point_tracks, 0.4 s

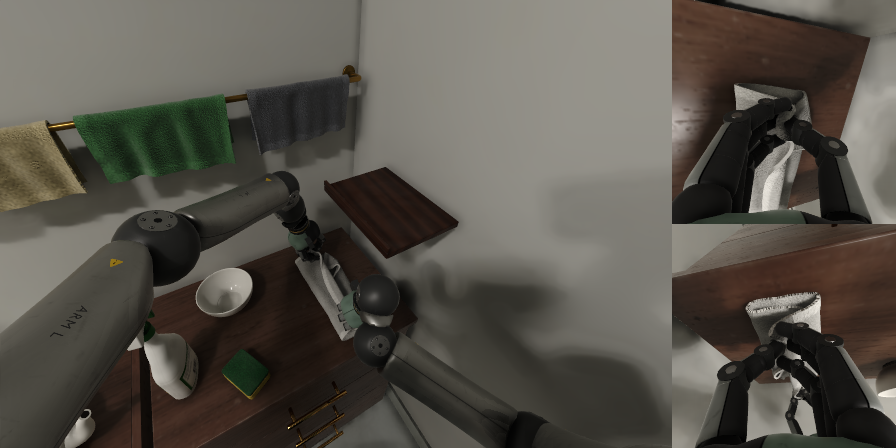R 46 229 703, -12 43 90, -92 29 -26, 1, tips 0 -9 145, 23 0 145, 0 10 148, -23 -4 144. L -70 85 856, 19 54 82, 84 -52 15, 1, tips 0 8 146, 23 -1 145, 0 -10 148, -23 -1 145. Base. Head -8 42. Camera 706, 0 -74 -67
0: (363.0, 304.9, 0.595)
1: (356.7, 310.8, 0.706)
2: (349.1, 313.9, 0.700)
3: (0.000, -0.009, 0.145)
4: (0.023, 0.000, 0.145)
5: (0.000, 0.010, 0.148)
6: (-0.023, -0.004, 0.144)
10: (301.4, 230.2, 0.758)
11: (315.4, 248.6, 0.857)
12: (309.6, 252.2, 0.854)
13: (0.000, 0.008, 0.146)
14: (0.023, -0.001, 0.145)
15: (0.000, -0.010, 0.148)
16: (-0.023, -0.001, 0.145)
base: (0.000, 0.000, 0.000)
head: (-0.140, 0.732)

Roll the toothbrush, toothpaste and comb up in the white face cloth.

0: (360.0, 306.3, 0.610)
1: (355.5, 315.1, 0.717)
2: (348.5, 318.0, 0.712)
3: (0.000, 0.001, 0.140)
4: (0.023, 0.000, 0.144)
5: (0.000, 0.000, 0.144)
10: (303.9, 236.6, 0.769)
11: (315.6, 253.2, 0.871)
12: (310.2, 256.5, 0.868)
13: (0.000, -0.002, 0.141)
15: (0.000, -0.001, 0.145)
16: (-0.023, 0.000, 0.145)
